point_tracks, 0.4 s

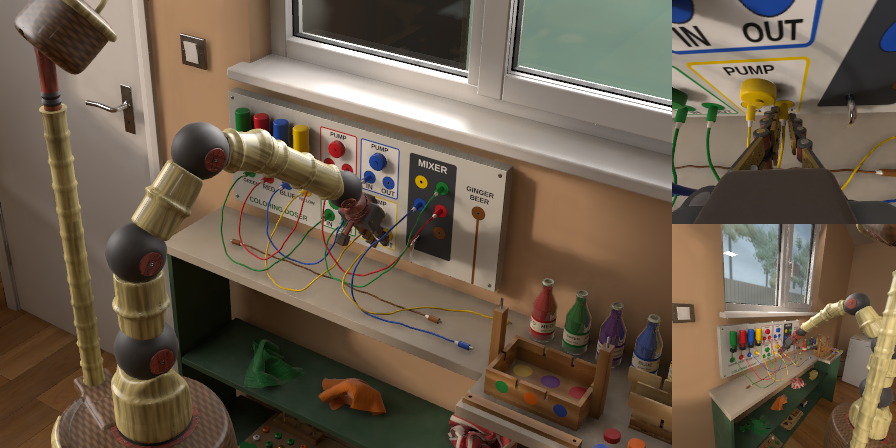R 107 36 2402, 32 41 86, 83 31 -46, 12. Base. Camera 1346, 0 -87 -50
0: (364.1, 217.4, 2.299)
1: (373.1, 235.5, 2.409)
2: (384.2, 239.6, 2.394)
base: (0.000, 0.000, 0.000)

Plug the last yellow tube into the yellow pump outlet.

0: (369.1, 217.1, 2.304)
1: (377.6, 233.0, 2.416)
2: (386.6, 236.9, 2.405)
